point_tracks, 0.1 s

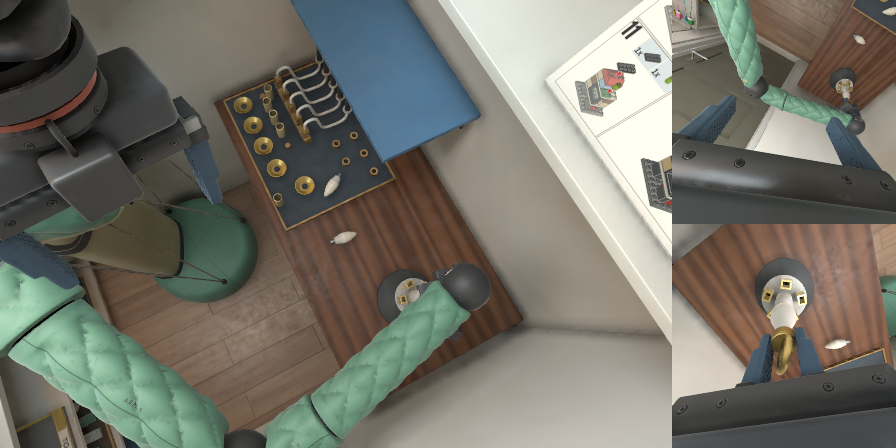R 233 164 882, -2 24 97, -98 20 -7, 27. L -152 2 287, -5 51 86, 77 -54 36, 110. Base. Camera 1215, 2 -24 -97
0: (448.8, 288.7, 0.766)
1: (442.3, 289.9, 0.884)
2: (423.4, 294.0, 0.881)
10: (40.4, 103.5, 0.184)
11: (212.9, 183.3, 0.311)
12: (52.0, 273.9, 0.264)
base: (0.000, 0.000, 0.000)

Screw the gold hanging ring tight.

0: (449.0, 288.6, 0.766)
1: (440.3, 290.4, 0.884)
2: (425.5, 293.5, 0.881)
10: (41.1, 103.4, 0.184)
11: (213.2, 183.3, 0.311)
12: (52.3, 273.9, 0.264)
